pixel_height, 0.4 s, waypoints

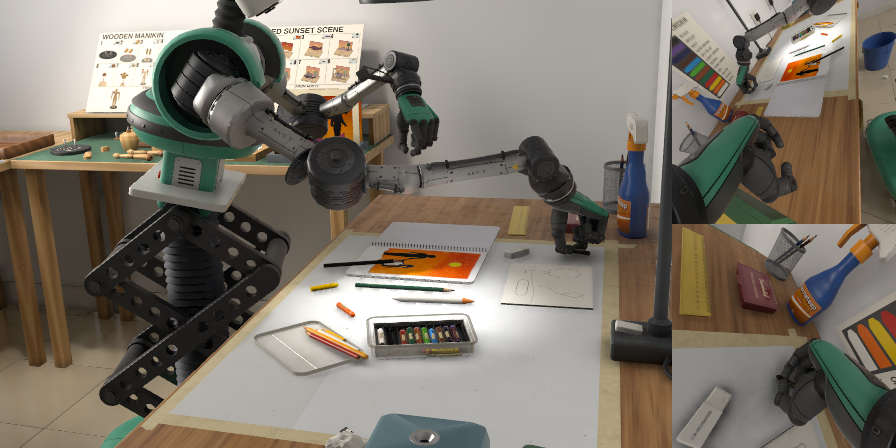R 399 483 1402, 1 100 0, 85 -1 53, 0, tips 18 37 105, 19 53 108, 6 43 68, -10 40 61, -21 40 54. L 144 372 1797, -9 99 -5, -36 1 93, 12, tips 17 -28 106, 17 -67 108, 6 -43 74, -10 -40 66, -21 -39 60. Base. Camera 484, -1 28 96, 100 5 0

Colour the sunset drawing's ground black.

R568230048501504493500t503519488i505480484m500500496r500501496l500501497 L426161108489499475499t500500499i499500499m500500500r500500500l500500500 B500500500
